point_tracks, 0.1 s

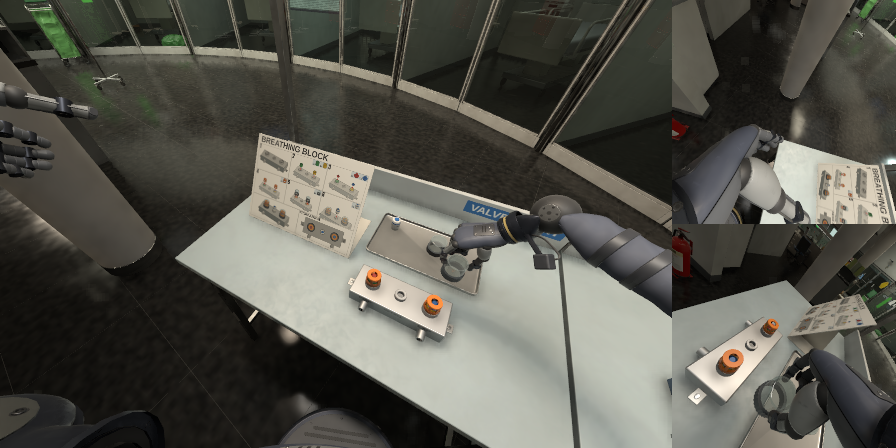R 304 99 614, 0 68 73, -94 -26 24, 29, tips 14 17 124, 15 76 125, 6 45 62, -10 42 56, -22 41 51. L -364 -124 323, 35 -4 94, 90 -25 -35, 96, tips 15 12 123, 21 -106 124, 4 -106 125, -13 -107 122, -28 -104 102. Base. Camera 660, 0 -68 -73
0: (476.4, 231.0, 0.526)
1: (466.8, 265.3, 0.608)
2: (446.1, 259.5, 0.620)
3: (0.014, 0.017, 0.124)
4: (0.015, 0.076, 0.125)
5: (0.006, 0.045, 0.062)
6: (-0.010, 0.042, 0.056)
7: (-0.022, 0.041, 0.051)
10: (-135.9, 85.4, 0.211)
11: (83.3, 111.3, 0.303)
12: (38.4, 145.3, 0.344)
13: (0.015, 0.012, 0.123)
14: (0.021, -0.106, 0.124)
15: (0.004, -0.106, 0.125)
16: (-0.013, -0.107, 0.122)
17: (-0.028, -0.104, 0.102)
base: (0.000, 0.000, 0.000)

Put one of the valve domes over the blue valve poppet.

0: (473.7, 233.0, 0.517)
1: (461.0, 266.1, 0.602)
2: (446.7, 263.8, 0.607)
3: (0.015, 0.029, 0.122)
4: (0.016, 0.064, 0.124)
5: (0.006, 0.045, 0.063)
6: (-0.010, 0.043, 0.056)
7: (-0.021, 0.041, 0.051)
10: (-136.5, 85.2, 0.211)
11: (83.0, 111.2, 0.303)
12: (38.1, 145.2, 0.344)
